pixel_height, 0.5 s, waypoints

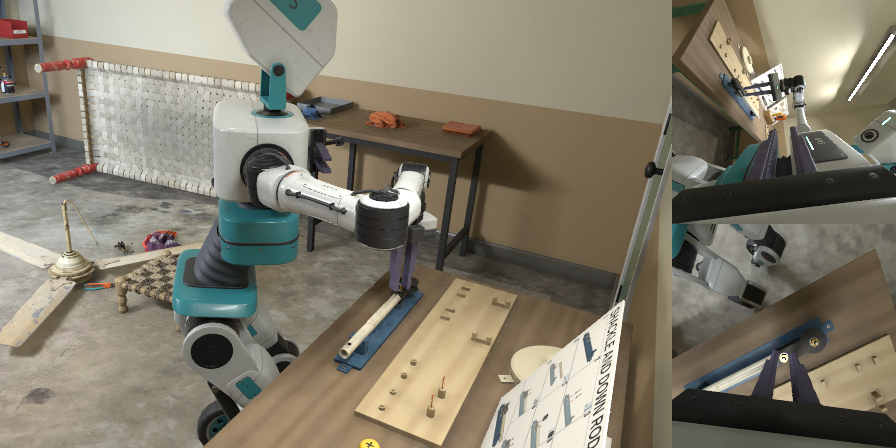R 189 631 1186, 0 100 0, 90 0 44, 21. L 3 462 1540, 22 0 -98, -1 -100 0, 24. Base. Camera 701, 2 38 92, 100 -6 0

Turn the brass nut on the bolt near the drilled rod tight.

R399283070500368500500 L325163240 B500500500
